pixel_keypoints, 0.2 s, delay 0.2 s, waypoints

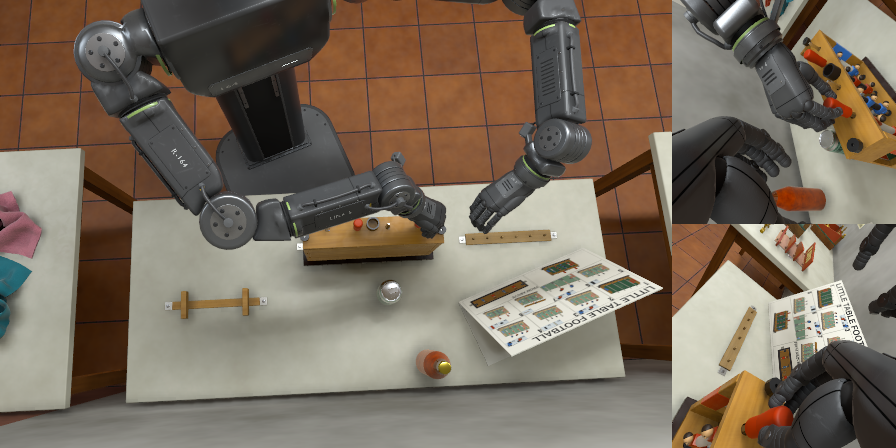R 186 -11 1069, -6 27 96, 98 21 0, 14, tips 13 24 105, 18 50 105, 4 50 105, -11 44 102, -23 46 92. L 305 -22 977, 13 50 85, 93 -37 7, 50, tips 13 -8 105, 18 -70 105, 3 -71 105, -11 -71 102, -23 -73 92. Base. Camera 1946, 0 -21 -98

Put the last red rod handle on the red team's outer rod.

R598465499576488500594494500t500498499i500502500m500503500r500503500l500503500 L662429500670471500635492500t501500500i500500500m500500500r500500500l500500500 B500500500
